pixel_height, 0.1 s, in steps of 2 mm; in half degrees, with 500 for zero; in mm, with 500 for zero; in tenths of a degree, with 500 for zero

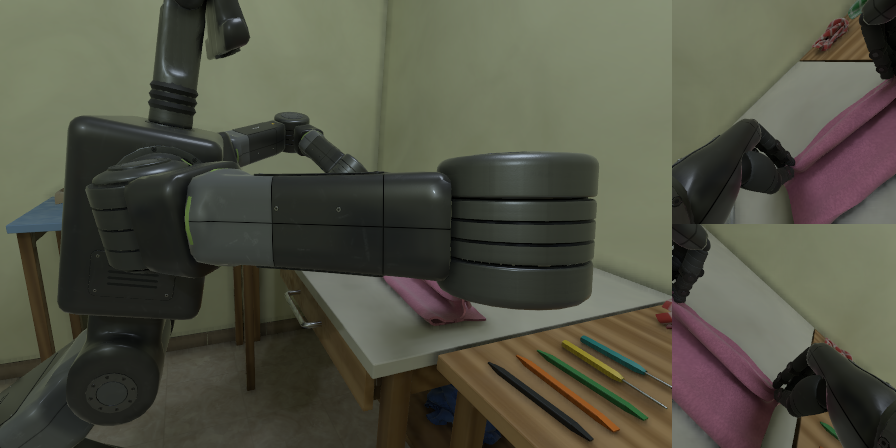R 240 284 627, 17 98 11, 85 -20 48, 0, tips 15 40 124, 23 52 126, 2 49 126, -12 47 121, -28 49 110. L 171 283 825, 19 98 4, -97 20 -16, 0, tips 14 -38 124, 22 -49 125, 4 -51 125, -12 -47 121, -28 -49 109. Base. Camera 1139, 1 26 96, 100 -4 0

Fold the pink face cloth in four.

R459282435498500502500t504530484i496480491m502490495l500500500 L401244435500500502500t506468484i497519491m501509495r500500500l500500500
